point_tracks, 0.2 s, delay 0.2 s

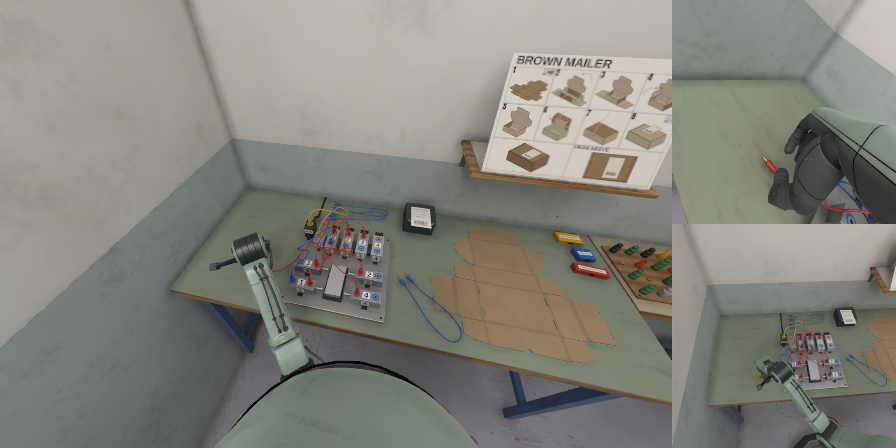R -277 144 828, -7 71 70, -26 -69 68, 15, tips 22 32 129, 23 80 130, 8 53 89, -14 48 80. Base. Head 7 46. Camera 755, 0 -70 -72
0: (248.5, 241.9, 0.744)
1: (255.1, 268.8, 0.816)
2: (254.7, 260.6, 0.840)
3: (0.022, 0.032, 0.129)
4: (0.023, 0.080, 0.130)
5: (0.008, 0.053, 0.089)
6: (-0.014, 0.048, 0.080)
base: (0.000, 0.000, 0.000)
head: (0.115, 0.801)

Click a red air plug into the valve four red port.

0: (254.8, 243.4, 0.768)
1: (255.7, 270.1, 0.836)
2: (255.3, 262.0, 0.860)
3: (0.022, 0.032, 0.128)
4: (0.023, 0.081, 0.130)
5: (0.007, 0.053, 0.089)
